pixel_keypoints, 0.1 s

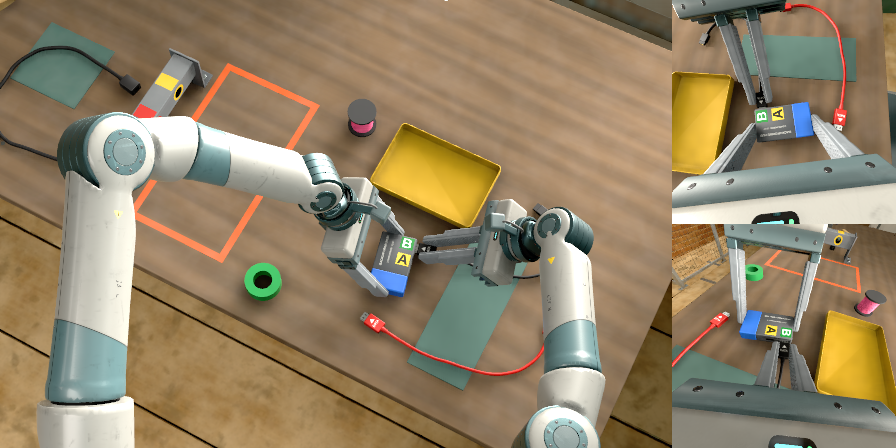R 156 42 1848, -70 10 70, 26 -89 38, 19. L 84 60 1840, 44 46 77, -26 89 -38, 99. Camera 1734, -3 -40 -92

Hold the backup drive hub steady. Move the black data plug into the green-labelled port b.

R642525503582542504584525500 L522510508544603509560517506
